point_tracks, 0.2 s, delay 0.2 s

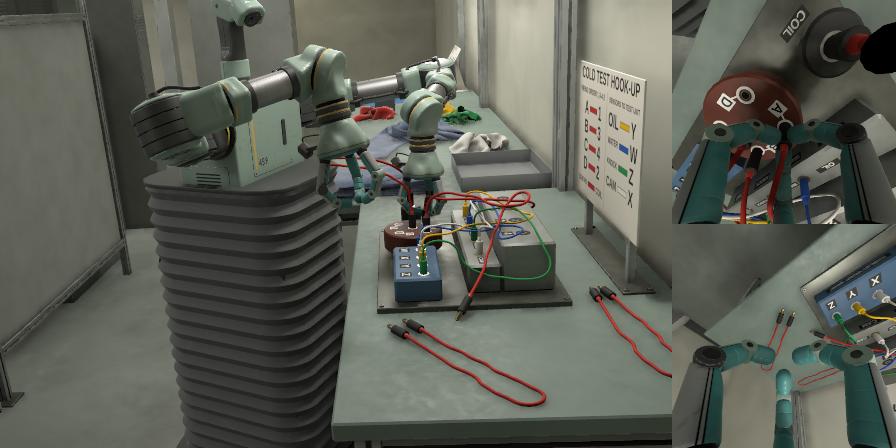R 40 -34 1230, 27 95 13, 91 -30 29, 22, tips 0 -19 133, 16 9 132, -16 9 133. L 203 -19 1620, 6 97 23, 38 -23 90, 10, tips 0 13 132, 10 -7 131, -13 -8 131. Base. Camera 561, -8 -95 -29
0: (339.3, 136.8, 1.215)
1: (347.3, 207.0, 1.224)
2: (368.8, 200.1, 1.236)
3: (0.000, -0.019, 0.133)
4: (0.016, 0.009, 0.132)
5: (-0.016, 0.009, 0.133)
10: (422.2, 162.7, 1.593)
11: (425.4, 213.1, 1.634)
12: (421.9, 216.1, 1.606)
13: (0.000, 0.013, 0.132)
14: (0.010, -0.007, 0.131)
15: (-0.013, -0.008, 0.131)
base: (0.000, 0.000, 0.000)

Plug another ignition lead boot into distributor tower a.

0: (340.2, 137.2, 1.215)
1: (348.1, 207.5, 1.224)
2: (369.6, 200.5, 1.236)
3: (0.000, -0.018, 0.133)
4: (0.015, 0.009, 0.132)
10: (422.9, 164.1, 1.593)
11: (425.2, 214.9, 1.630)
12: (422.9, 216.9, 1.612)
13: (0.000, -0.006, 0.117)
14: (-0.012, 0.007, 0.109)
15: (0.011, 0.006, 0.110)
